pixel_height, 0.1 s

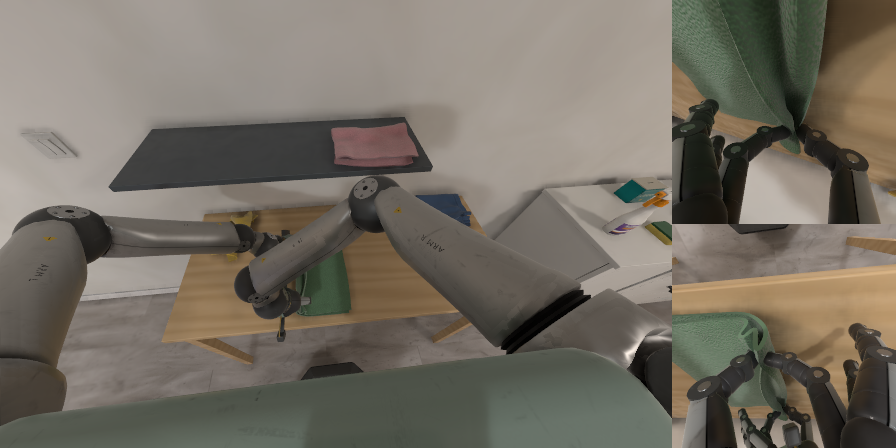R -139 723 240, 2 95 30, -100 5 -8, 2, tips 0 -34 144, 23 77 145, 0 -15 137, -23 78 145. L -127 724 454, 30 81 50, -95 30 9, 4, tips 0 22 144, 23 -78 145, 0 0 141, -23 -78 145. Base. Head -6 52. Camera 765, 0 79 61, 100 0 0

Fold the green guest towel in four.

R289303035500500501499t500524493i500501500m500483486r500500500 L299247034499501497496t500476489i500499499m500524485r500500500 B500500500 E500499
